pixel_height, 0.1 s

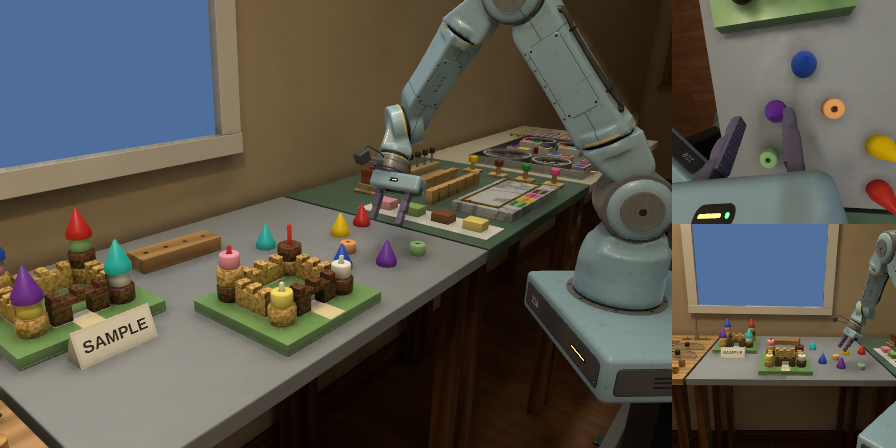R 85 339 1043, -29 85 -45, -84 0 54, 45. Camera 439, 0 33 95, 100 -1 0

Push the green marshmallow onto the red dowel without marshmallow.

R395214089501494498500
